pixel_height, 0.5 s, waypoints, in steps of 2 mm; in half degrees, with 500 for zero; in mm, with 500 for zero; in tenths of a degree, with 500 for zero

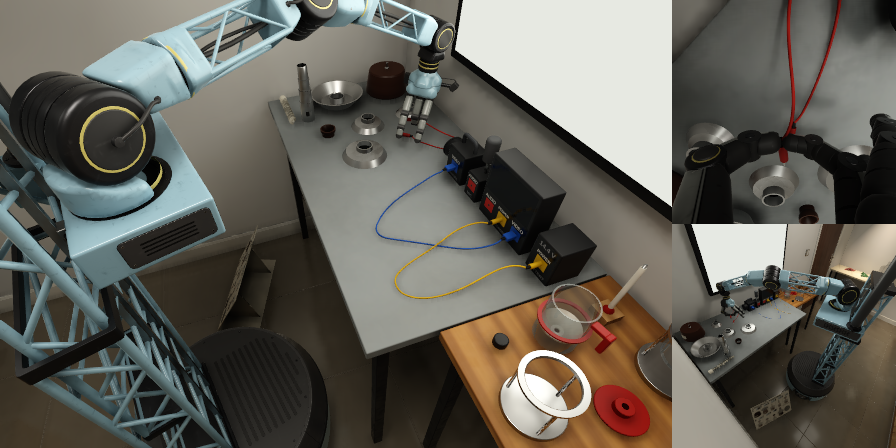R 227 705 1143, -10 99 0, -37 -4 -93, 1, tips 0 -16 158, 30 114 165, 0 8 160, -30 114 165. Base. Camera 1562, -4 72 69, 100 6 0

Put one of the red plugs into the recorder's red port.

R412124446501537501499t500503499i500501500m500495498r500501500 B500500500
